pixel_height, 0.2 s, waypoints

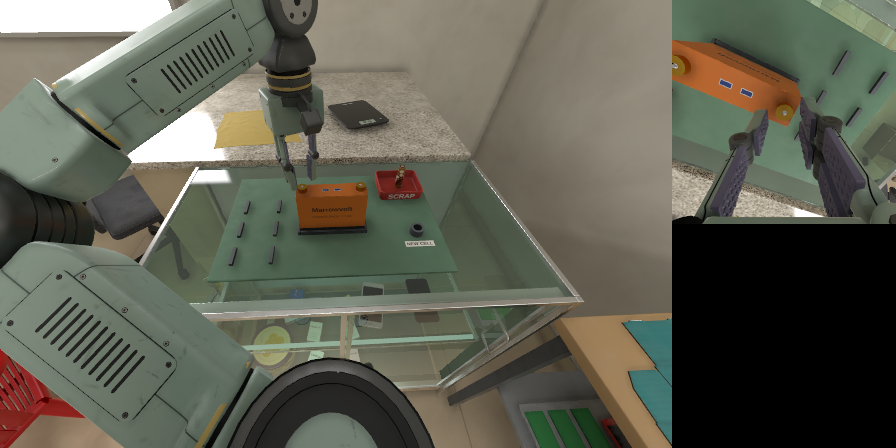R -67 275 393, 0 100 0, -89 0 -46, 31. Base. Head -3 47. Camera 434, 0 73 69, 100 0 0

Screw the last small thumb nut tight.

R297156203500500500500 E500499
